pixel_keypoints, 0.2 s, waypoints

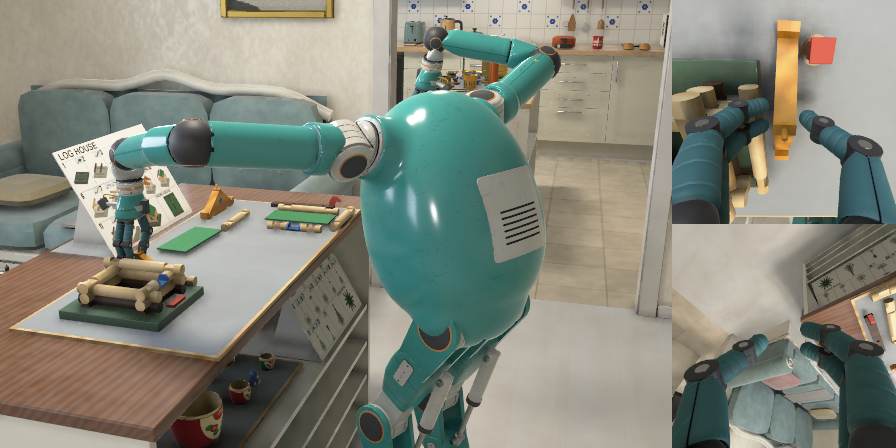R 259 -321 2280, -9 83 56, -75 32 -59, 32, tips 0 -25 145, 12 24 147, -12 24 147. L -456 69 1763, 1 95 30, 33 -29 90, 30, tips 0 24 145, 12 -23 146, -12 -23 146. Base. Camera 669, -1 -95 -30

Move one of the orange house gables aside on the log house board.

R592281500591335499581339501t500500500i500500500m500500500 L296475501308544503294555500t500500499i500500500m500500500
